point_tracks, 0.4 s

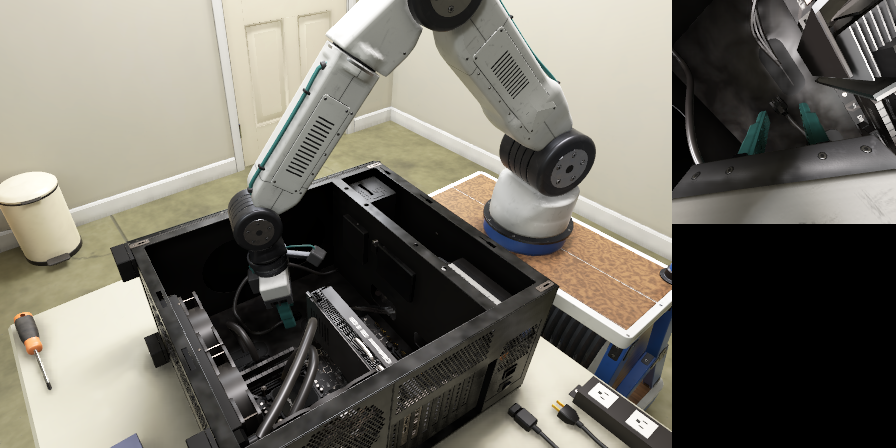R -91 165 897, 18 77 61, 16 59 -79, 43. Camera 721, -1 -80 -60
0: (270.4, 264.4, 0.824)
1: (285.7, 298.3, 0.922)
2: (288.4, 322.6, 0.872)

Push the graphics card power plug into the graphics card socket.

0: (272.2, 271.2, 0.830)
1: (287.1, 304.2, 0.928)
2: (289.8, 328.7, 0.878)
